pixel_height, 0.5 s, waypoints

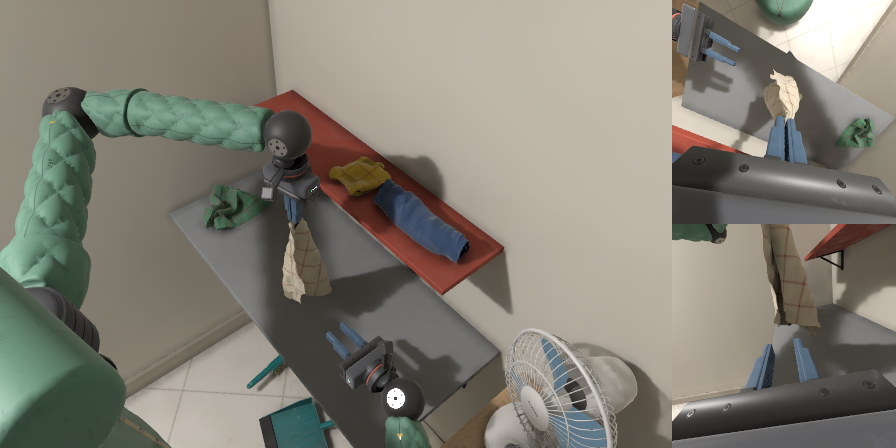R 5 1005 624, -62 6 78, 78 0 62, 28. L -87 778 769, 0 100 0, -80 0 60, 2. Base. Camera 1164, 0 72 69, 100 0 0

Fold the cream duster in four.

R321318162499500499500 L294214386 B500500500
